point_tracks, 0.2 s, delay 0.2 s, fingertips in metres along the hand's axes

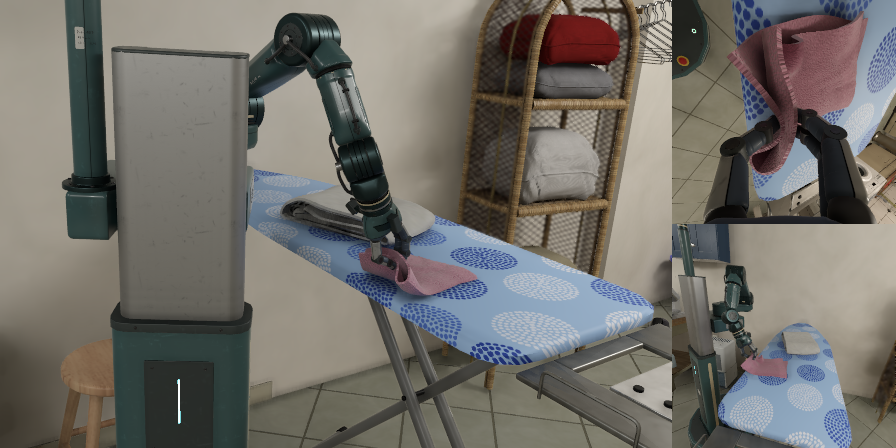R 110 68 1275, 30 78 55, 70 -57 43, 3, tips 0 -9 122, 10 9 123, -10 8 123. Camera 1385, 6 -96 -29
0: (376.7, 208.7, 1.209)
1: (389.9, 263.2, 1.270)
2: (398.0, 256.0, 1.280)
3 thumb: (0.000, -0.009, 0.122)
4 index: (0.010, 0.009, 0.123)
5 middle: (-0.010, 0.008, 0.123)

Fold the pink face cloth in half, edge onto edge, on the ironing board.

0: (401.9, 170.2, 1.226)
1: (405.9, 230.4, 1.276)
2: (413.3, 226.0, 1.286)
3 thumb: (0.000, 0.001, 0.117)
4 index: (0.010, 0.000, 0.119)
5 middle: (-0.010, 0.000, 0.120)
